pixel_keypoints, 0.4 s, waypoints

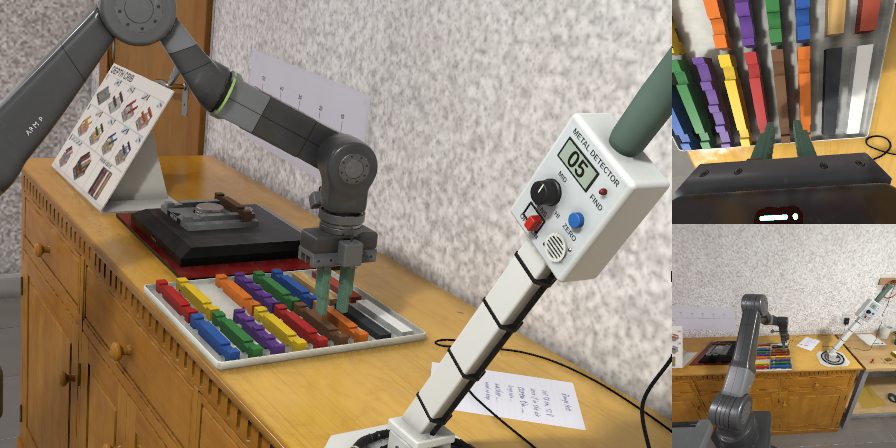R -6 124 1399, -10 96 27, 86 -6 51, 26. Base. Camera 559, 10 -96 -27

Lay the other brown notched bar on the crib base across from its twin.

R500537508480649508506644507 B500500500
